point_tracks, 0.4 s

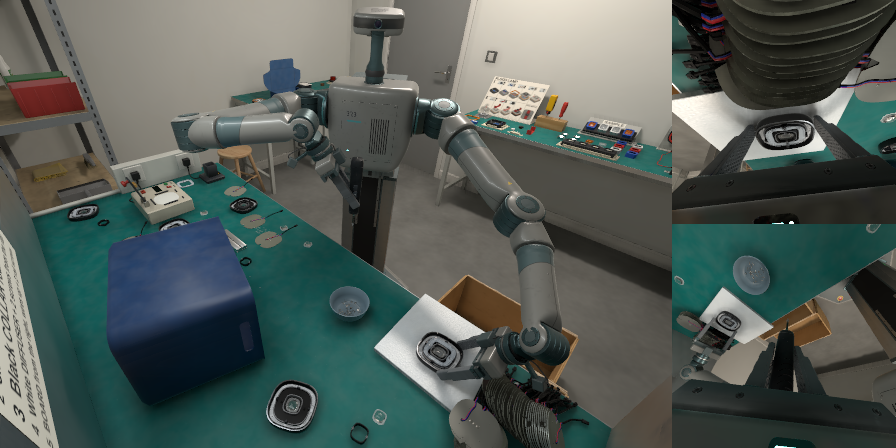R 54 -70 965, 53 71 46, 4 -57 82, 34. L 314 363 878, -45 45 77, -67 41 -62, 109. Base. Camera 825, 2 -82 -57
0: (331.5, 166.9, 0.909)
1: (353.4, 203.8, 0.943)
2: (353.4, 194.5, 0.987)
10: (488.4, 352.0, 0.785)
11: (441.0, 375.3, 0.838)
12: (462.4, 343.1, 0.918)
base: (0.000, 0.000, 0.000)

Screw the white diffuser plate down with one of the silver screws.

0: (352.9, 175.3, 0.877)
1: (374.4, 213.2, 0.909)
2: (374.6, 205.1, 0.945)
10: (488.5, 352.0, 0.785)
11: (441.9, 374.0, 0.841)
12: (461.7, 344.2, 0.915)
